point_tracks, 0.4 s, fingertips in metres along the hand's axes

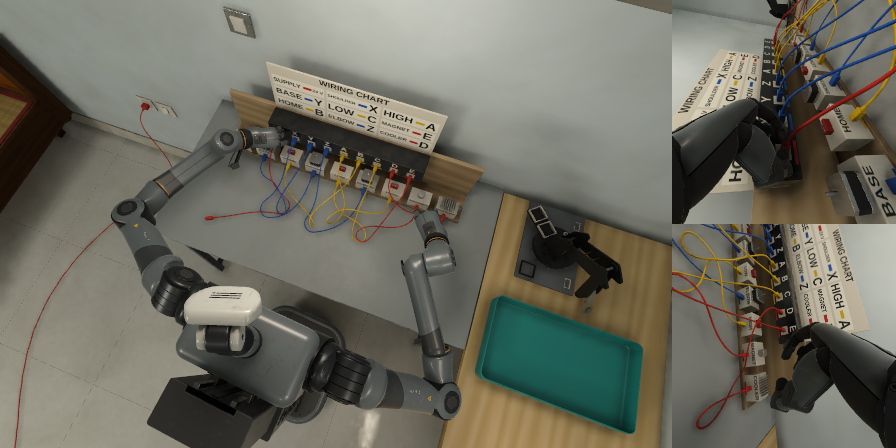R 292 2 1169, 43 -3 90, -41 -89 17, 16, tips 18 23 107, 26 69 109, 6 44 75, -13 40 67. L -201 -309 1337, 25 -41 88, -97 -9 23, 1, tips 16 -33 108, 25 -55 110, 6 -45 63, -14 -43 57. Base. Camera 2108, 0 -34 -94
0: (421.2, 225.0, 1.061)
1: (432.6, 229.0, 1.166)
2: (427.3, 218.4, 1.173)
3 thumb: (0.018, 0.023, 0.107)
4 index: (0.026, 0.069, 0.109)
5 middle: (0.006, 0.044, 0.075)
6 ring: (-0.013, 0.040, 0.067)
10: (263.8, 142.8, 1.232)
11: (275.2, 135.0, 1.339)
12: (280.7, 135.2, 1.334)
13 thumb: (0.016, -0.033, 0.108)
14 index: (0.025, -0.055, 0.110)
15 middle: (0.006, -0.045, 0.063)
16 ring: (-0.014, -0.043, 0.057)
base: (0.000, 0.000, 0.000)

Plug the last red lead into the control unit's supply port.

0: (421.3, 225.3, 1.061)
1: (432.8, 229.2, 1.167)
2: (427.4, 218.7, 1.173)
3 thumb: (0.018, 0.023, 0.108)
6 ring: (-0.013, 0.040, 0.066)
10: (265.6, 141.4, 1.234)
11: (275.8, 132.6, 1.340)
12: (281.2, 132.5, 1.336)
13 thumb: (0.020, -0.050, 0.099)
14 index: (0.024, -0.039, 0.098)
15 middle: (0.006, -0.045, 0.064)
base: (0.000, 0.000, 0.001)
